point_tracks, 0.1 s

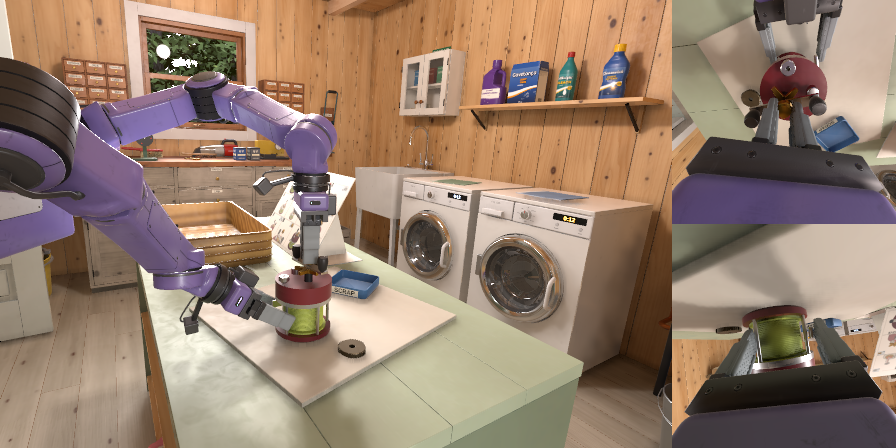R -115 171 741, 68 47 56, -53 -22 82, 79. L -50 58 715, -3 97 23, -23 -23 94, 20. Base. Camera 394, 4 -97 -23
0: (223.8, 287.5, 0.673)
1: (286.6, 321.6, 0.700)
2: (266.1, 300.8, 0.781)
10: (309.4, 190.3, 0.687)
11: (306.6, 250.5, 0.733)
12: (310.1, 257.0, 0.696)
base: (0.000, 0.000, 0.000)

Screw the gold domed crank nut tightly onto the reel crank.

0: (224.0, 287.5, 0.673)
1: (285.7, 320.6, 0.704)
2: (267.2, 301.8, 0.778)
10: (309.3, 191.0, 0.687)
11: (309.3, 250.4, 0.739)
12: (306.8, 258.6, 0.690)
